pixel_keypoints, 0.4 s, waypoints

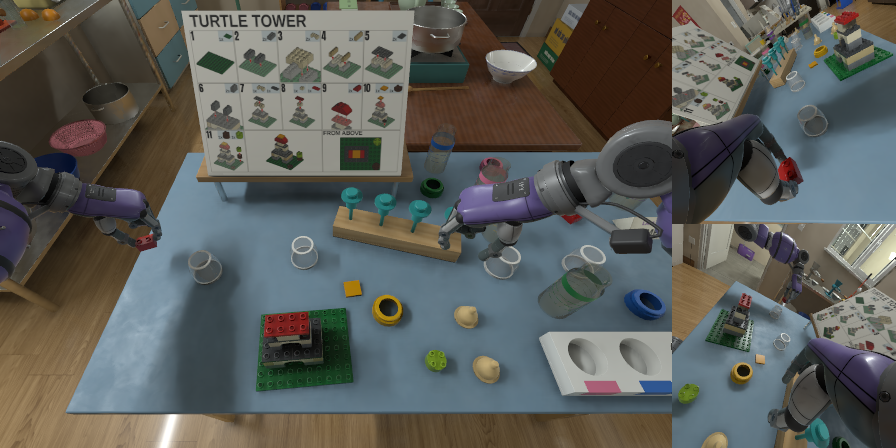R 200 38 461, 0 61 79, -94 -27 21, 26, tips 16 19 124, 15 75 125, 7 43 74, -10 40 66. L -378 28 592, -1 61 79, -93 28 -24, 16, tips 15 -24 124, 15 -65 125, 7 -45 63, -10 -42 56. Base. Head 0 52. Camera 1314, 0 -61 -79

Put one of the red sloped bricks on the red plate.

R661456498645542498611529500t500500500i500500500m500500500r500500499 L259426330298508358309497361t502480495i503519494m500500500r500500500 E499499
